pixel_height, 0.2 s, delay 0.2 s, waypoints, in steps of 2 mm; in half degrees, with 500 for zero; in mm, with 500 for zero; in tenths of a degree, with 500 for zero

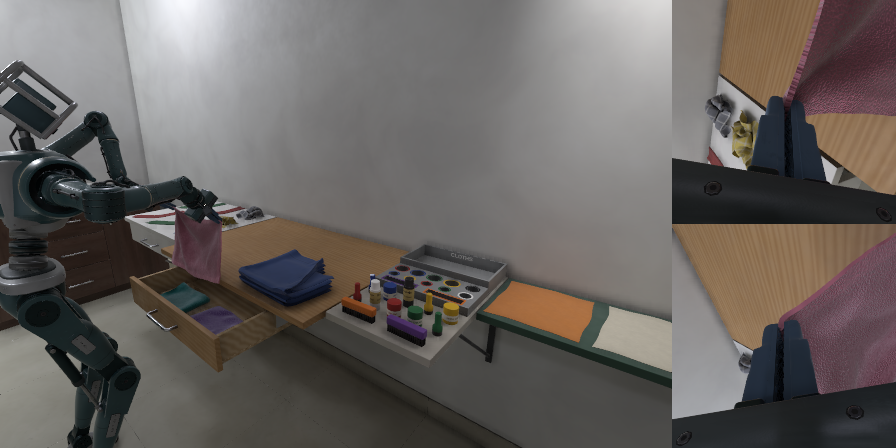R -447 352 1260, 29 70 65, -48 69 -54, 3. L -726 362 1506, 66 55 51, -37 83 -42, 2. Base. Camera 1403, 0 29 96, 100 1 0

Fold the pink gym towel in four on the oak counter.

R225218522501499500502 L179206517500499499501 B500500500
